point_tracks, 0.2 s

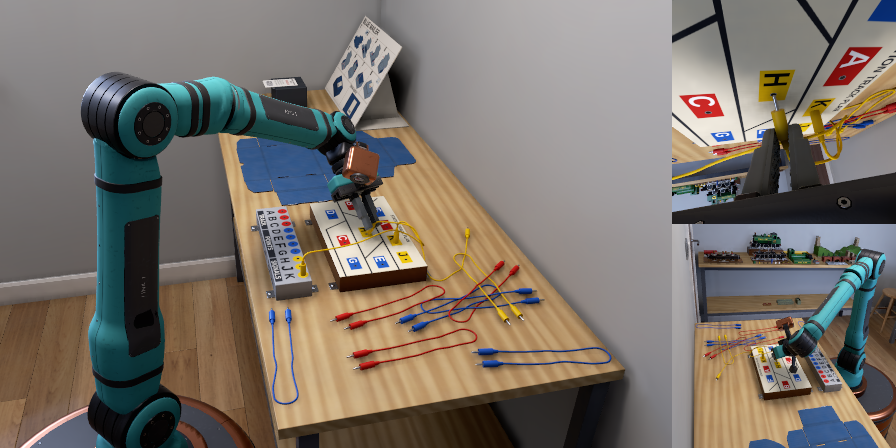R 79 -2 1434, 38 91 -19, 85 -26 46, 11. Camera 1604, 1 -86 -51
0: (349.8, 173.6, 1.456)
1: (364.7, 223.7, 1.427)
2: (376.2, 220.1, 1.441)

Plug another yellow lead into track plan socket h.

0: (349.9, 175.6, 1.459)
1: (366.9, 225.1, 1.431)
2: (374.3, 222.7, 1.440)
